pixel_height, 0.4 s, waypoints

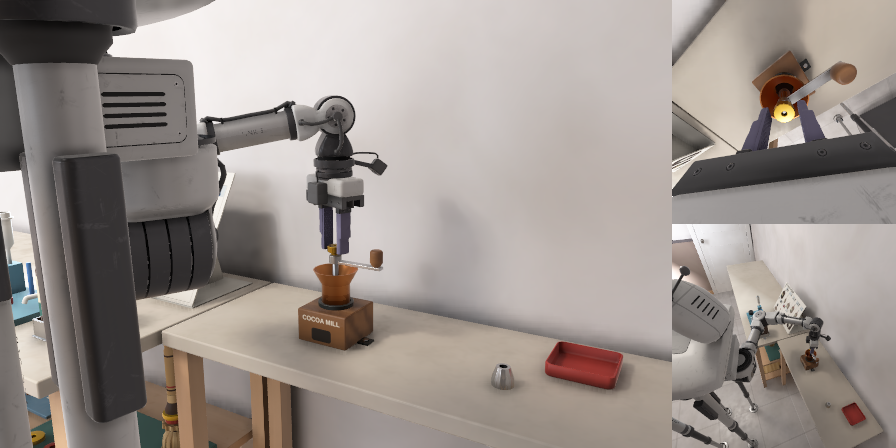R -5 254 994, 0 100 0, 57 0 -82, 37. Base. Camera 425, 0 21 98, 100 1 0

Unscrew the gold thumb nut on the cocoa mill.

R334243172500505500500 B499500500
